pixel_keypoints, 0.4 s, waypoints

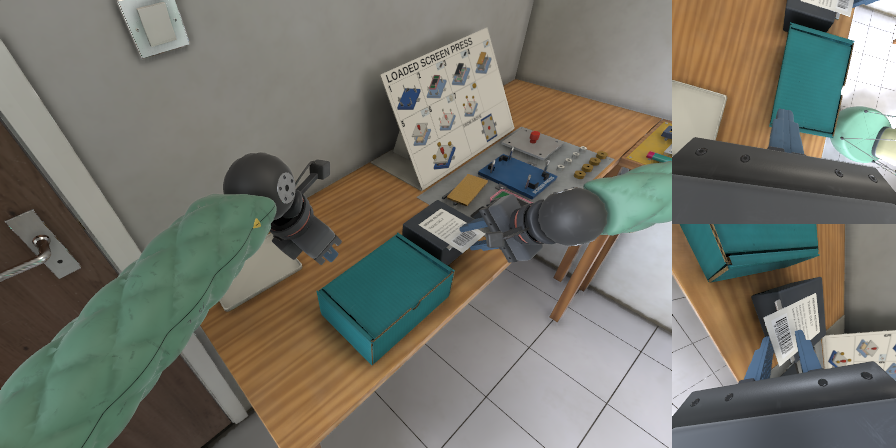R 275 25 749, -39 17 90, -51 -86 -6, 32. L -12 49 631, 40 45 80, 64 49 -60, 0. Base. Camera 639, -9 -73 -68

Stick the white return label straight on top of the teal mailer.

R686493486 L458493500497548498488536503 B500500500
